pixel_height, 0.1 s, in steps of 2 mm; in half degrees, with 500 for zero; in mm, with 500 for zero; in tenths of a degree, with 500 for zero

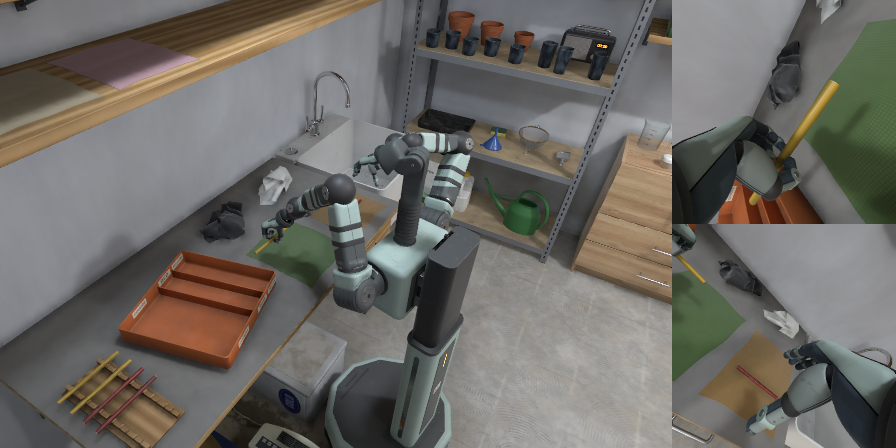R 137 934 1445, -1 100 0, -77 -1 64, 81, tips 13 -10 103, 18 89 104, 3 90 105, -11 90 102. L -194 1088 1259, -10 98 -18, 86 -1 -51, 2, tips 15 -27 90, 15 -47 92, 6 -37 55, -8 -35 49. Base. Camera 2039, 2 62 78, 100 -3 0

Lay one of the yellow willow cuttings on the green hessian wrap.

R365178552 L284240471500502500498t501497499i500504498m500500500r500500500 B500500500
